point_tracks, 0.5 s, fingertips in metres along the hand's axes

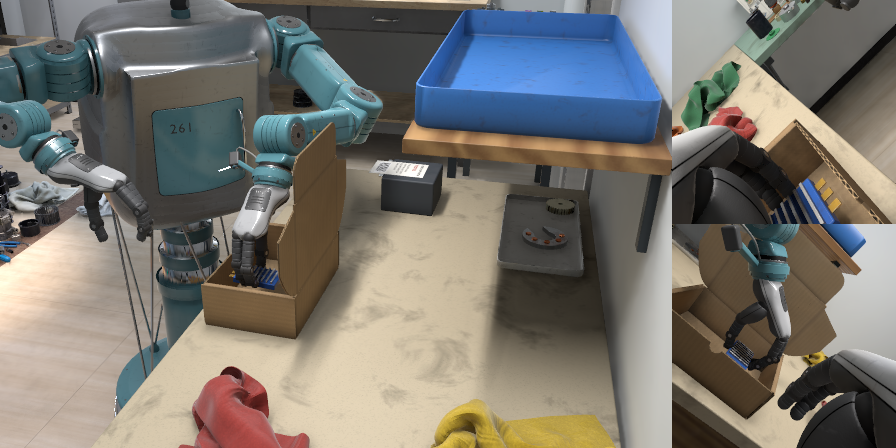R -334 12 1108, 23 91 34, 90 -7 -43, 71, tips 15 4 125, 21 89 126, 4 90 125. L -132 75 1136, 1 90 44, 28 -42 86, 39, tips 15 -19 124, 21 -73 125, 4 -73 125. Base. Camera 621, -1 -90 -43
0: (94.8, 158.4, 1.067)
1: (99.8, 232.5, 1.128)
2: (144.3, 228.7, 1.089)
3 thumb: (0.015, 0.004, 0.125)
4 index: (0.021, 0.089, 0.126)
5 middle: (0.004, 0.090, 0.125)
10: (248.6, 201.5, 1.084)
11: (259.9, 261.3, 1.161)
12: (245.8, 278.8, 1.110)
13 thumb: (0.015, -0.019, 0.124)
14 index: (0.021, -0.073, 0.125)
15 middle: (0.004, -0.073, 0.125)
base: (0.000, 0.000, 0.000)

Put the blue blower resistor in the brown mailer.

0: (94.8, 158.4, 1.067)
1: (99.8, 232.5, 1.128)
2: (144.4, 228.6, 1.089)
3 thumb: (0.015, 0.005, 0.125)
4 index: (0.021, 0.090, 0.126)
5 middle: (0.003, 0.091, 0.125)
10: (250.4, 228.0, 1.103)
11: (259.8, 287.3, 1.175)
12: (249.5, 300.9, 1.137)
13 thumb: (0.016, -0.034, 0.121)
14 index: (0.020, -0.062, 0.123)
15 middle: (0.004, -0.067, 0.124)
